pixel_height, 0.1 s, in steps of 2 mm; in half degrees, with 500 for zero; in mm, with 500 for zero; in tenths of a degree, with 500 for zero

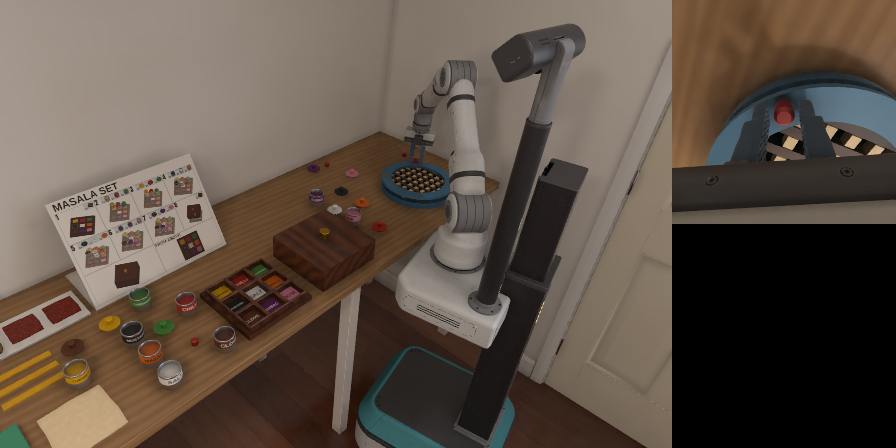R 359 932 1771, -1 100 0, 95 1 -31, 26. Base. Camera 1859, 3 58 81, 100 -5 0

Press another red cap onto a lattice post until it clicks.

R415156467500500500506 B500500500
